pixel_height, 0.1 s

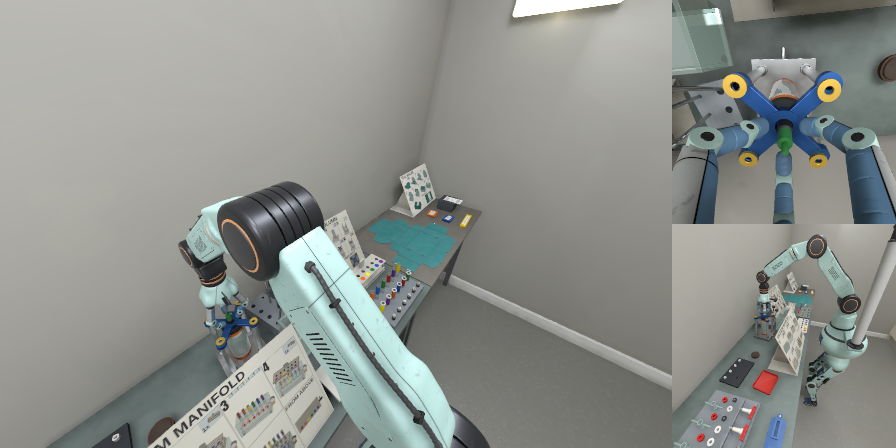R -320 585 421, 0 100 0, -97 0 -24, 36, tips 0 -26 146, 23 13 146, -23 13 146. Base. Camera 804, 0 53 85, 100 0 0

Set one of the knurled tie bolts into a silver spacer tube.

R226310238500500500501i500500500m499501500 B500500500
